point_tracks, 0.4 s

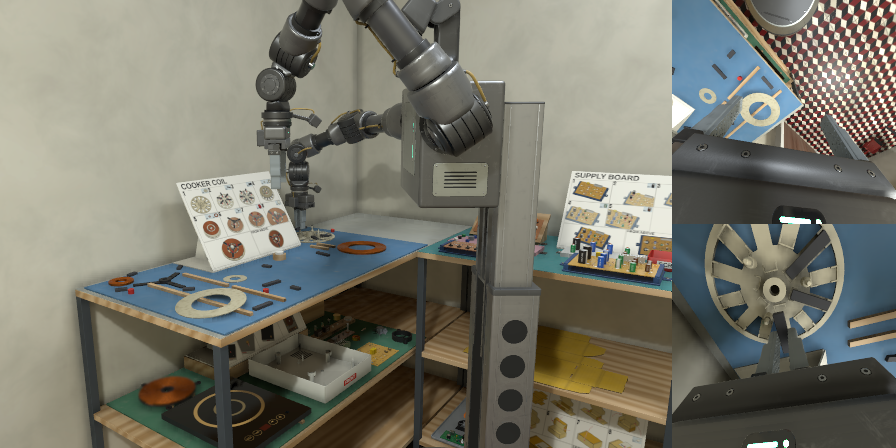R -136 6 2030, 1 98 20, 79 11 -61, 13. L -130 -99 1206, 1 98 20, 0 20 -98, 110. Base. Camera 1312, -1 -98 -20
0: (298.6, 193.4, 2.007)
1: (296.1, 224.0, 2.040)
2: (302.5, 225.0, 2.020)
10: (276.4, 125.5, 1.182)
11: (274.6, 182.9, 1.142)
12: (280.9, 176.0, 1.270)
base: (0.000, 0.000, 0.000)

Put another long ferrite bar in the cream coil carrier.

0: (298.8, 199.5, 2.010)
1: (296.8, 230.1, 2.041)
2: (302.1, 231.0, 2.025)
10: (276.2, 125.6, 1.182)
11: (274.4, 183.0, 1.142)
12: (280.7, 176.1, 1.269)
